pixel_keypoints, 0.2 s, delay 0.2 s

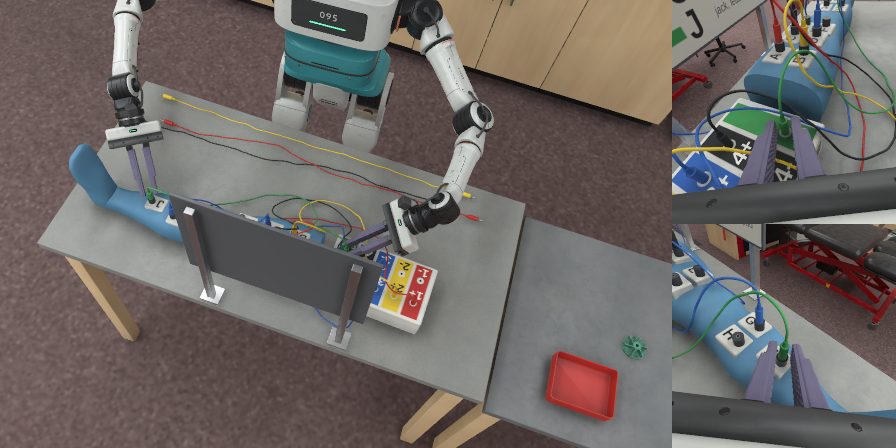R -473 -84 1523, 19 97 17, -95 22 -21, 19. L 37 63 1519, -85 39 36, -19 -86 47, 20. Base. Camera 1449, 8 -48 -87

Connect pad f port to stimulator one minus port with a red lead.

R296351478316419486300424484 L569492472527511480529532479 B500500500
